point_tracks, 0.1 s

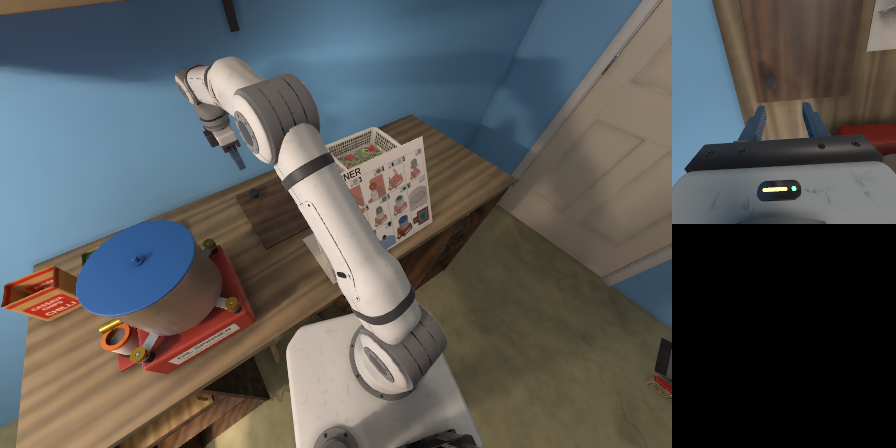R -303 -196 746, 8 56 82, 56 66 -51, 52. Base. Camera 689, 0 -60 -80
0: (217.8, 124.1, 0.647)
1: (232.5, 153.1, 0.764)
2: (240.7, 165.5, 0.727)
base: (0.000, 0.000, 0.000)

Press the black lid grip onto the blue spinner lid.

0: (226.7, 131.5, 0.701)
1: (237.8, 158.0, 0.817)
2: (245.7, 169.8, 0.781)
